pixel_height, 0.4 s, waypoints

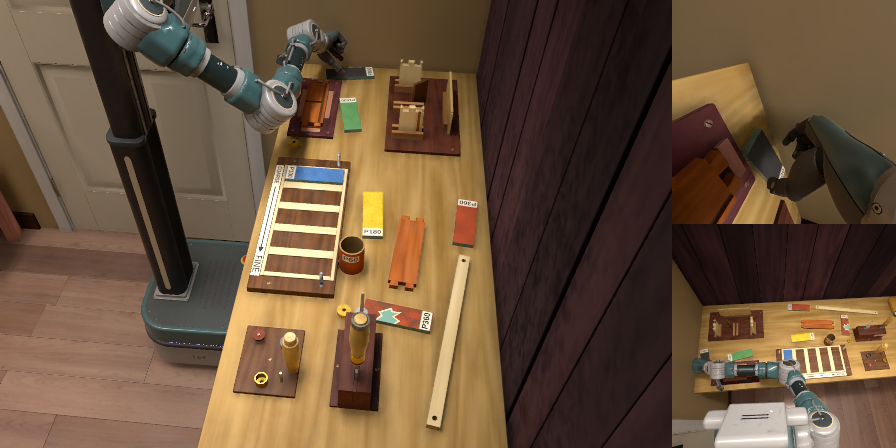R 16 1053 1604, 61 79 6, -8 -2 100, 35, tips 15 12 124, 15 82 126, 6 43 74, -10 40 66, -21 39 60. Base. Camera 1094, 0 74 68, 100 0 0

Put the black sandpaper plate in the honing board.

R348065032500499500502t500499500i500501500m500500499r500500500l500500500
